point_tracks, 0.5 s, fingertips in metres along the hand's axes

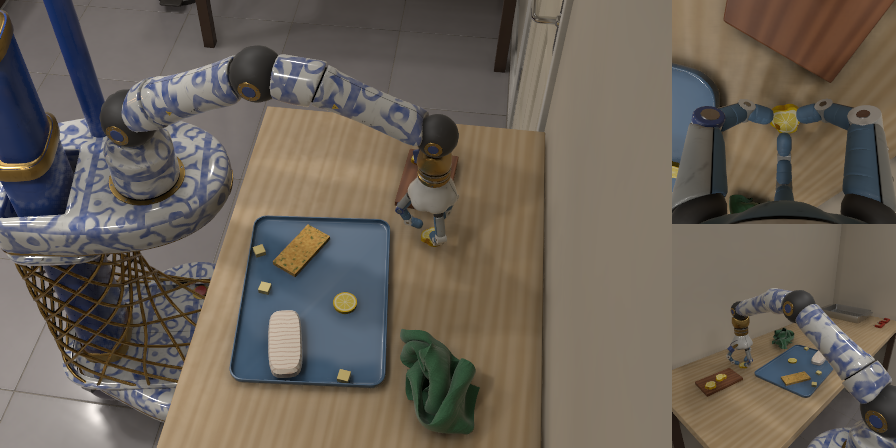R 182 9 1619, 4 64 77, 96 20 -21, 30, tips 0 -22 133, 21 12 132, -20 12 132. Base. Camera 1274, -3 -64 -77
0: (432.0, 186.3, 1.527)
1: (416.3, 225.2, 1.625)
2: (441.5, 230.4, 1.614)
3 thumb: (0.000, -0.022, 0.133)
4 index: (0.021, 0.012, 0.132)
5 middle: (-0.020, 0.012, 0.132)
base: (0.000, 0.000, 0.000)

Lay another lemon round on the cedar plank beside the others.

0: (430.5, 175.2, 1.521)
1: (419.9, 216.5, 1.616)
2: (439.8, 219.4, 1.608)
3 thumb: (0.000, -0.017, 0.132)
4 index: (0.015, 0.008, 0.132)
5 middle: (-0.014, 0.009, 0.132)
